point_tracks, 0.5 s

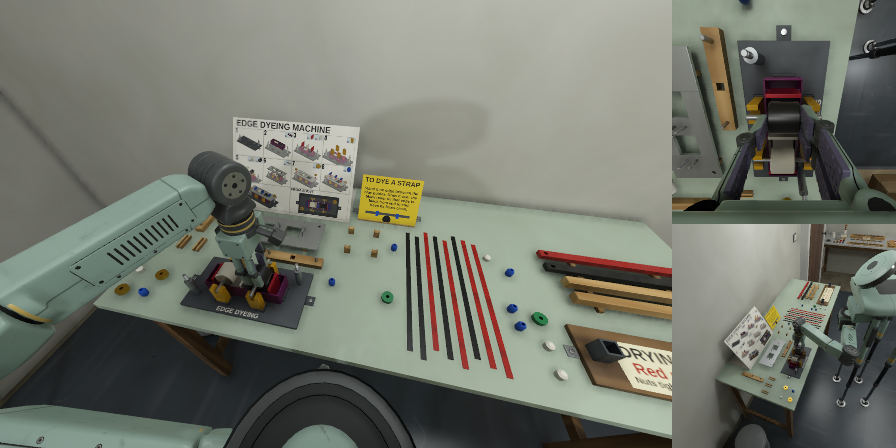R -179 105 536, 0 72 70, -20 68 -70, 39. Base. Camera 552, 0 -72 -70
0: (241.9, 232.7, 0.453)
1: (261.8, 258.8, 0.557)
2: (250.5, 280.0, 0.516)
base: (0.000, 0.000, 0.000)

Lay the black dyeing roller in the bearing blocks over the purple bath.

0: (244.0, 237.8, 0.463)
1: (259.7, 269.0, 0.554)
2: (256.0, 276.2, 0.540)
